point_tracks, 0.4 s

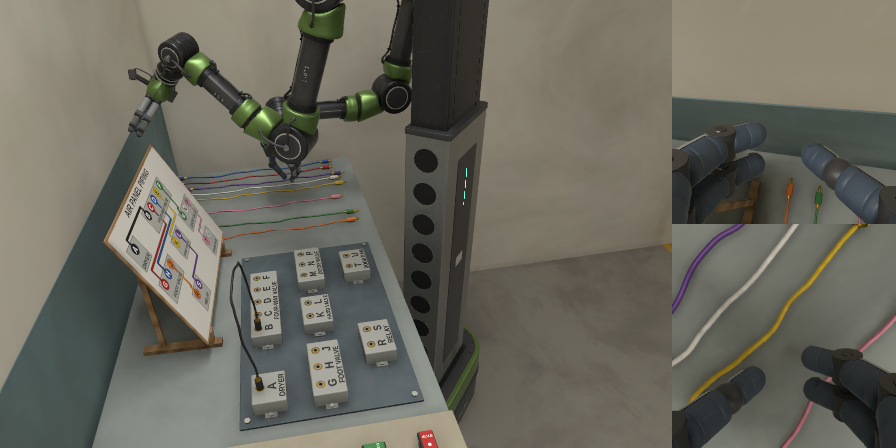R -153 -157 1652, 31 76 57, 80 11 -58, 24, tips 0 -21 145, 12 20 146, -12 20 146. L -514 -250 1332, -54 83 14, -22 -29 93, 23, tips 0 20 146, 12 -20 146, -12 -19 147. Base. Camera 822, -6 -84 -54
0: (273.6, 142.7, 1.584)
1: (282.4, 174.0, 1.665)
2: (292.6, 174.8, 1.640)
3: (0.000, -0.021, 0.145)
4: (0.012, 0.020, 0.146)
5: (-0.012, 0.020, 0.146)
10: (159.8, 86.7, 1.316)
11: (138.3, 125.9, 1.352)
12: (135.9, 127.8, 1.312)
13: (0.000, 0.020, 0.146)
14: (0.012, -0.020, 0.146)
15: (-0.012, -0.019, 0.147)
base: (0.000, 0.000, 0.000)

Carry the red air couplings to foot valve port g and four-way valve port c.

0: (274.7, 151.1, 1.599)
1: (283.4, 181.6, 1.680)
2: (293.4, 182.6, 1.655)
4: (0.012, 0.019, 0.146)
10: (162.2, 97.4, 1.331)
11: (140.9, 135.8, 1.367)
12: (138.6, 138.0, 1.327)
15: (-0.012, -0.020, 0.147)
